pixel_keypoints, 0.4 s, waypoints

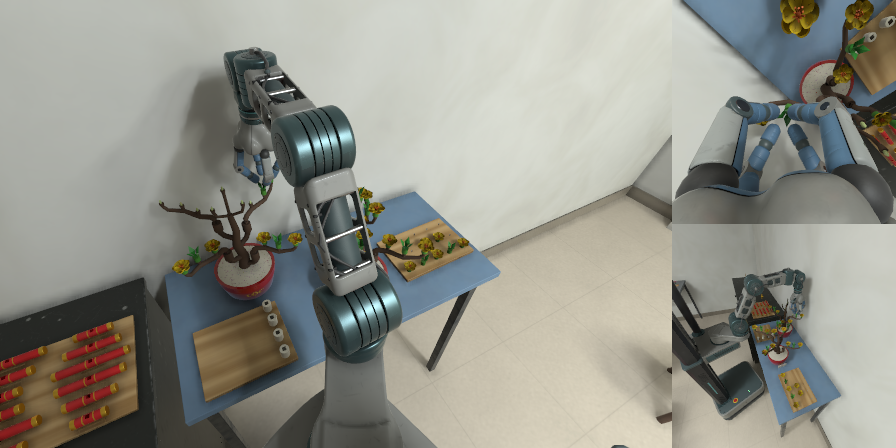R -182 -124 820, -4 66 75, -90 30 -31, 23, tips 0 -21 157, 20 0 157, 0 21 157, -21 0 157. Base. Head -45 44. Camera 790, 0 -72 -69

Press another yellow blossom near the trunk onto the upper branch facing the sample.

R486352491492403506474408509t500498500i503500500m500501500r498500500 B500500500
